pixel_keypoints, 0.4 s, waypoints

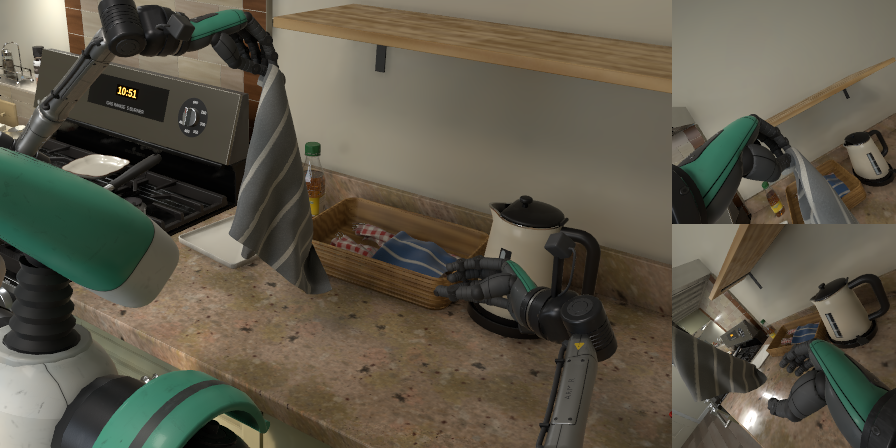R 163 81 1016, -90 4 43, 39 -36 85, 50, tips 15 14 125, 21 79 126, 4 79 126, -12 80 122, -28 81 109. L -107 -232 1073, 56 56 61, -53 81 -26, 0, tips 15 -46 121, 22 -58 125, 4 -55 123, -13 -53 122, -27 -55 110. Base. Camera 1638, 4 -91 -42

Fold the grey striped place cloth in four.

R698583500606600498620567502t500500500i500500500m500500500r500500500l500500500 L367165494417262494425247494t502489495i499510496m500501500r500499500l500499500 B500500500
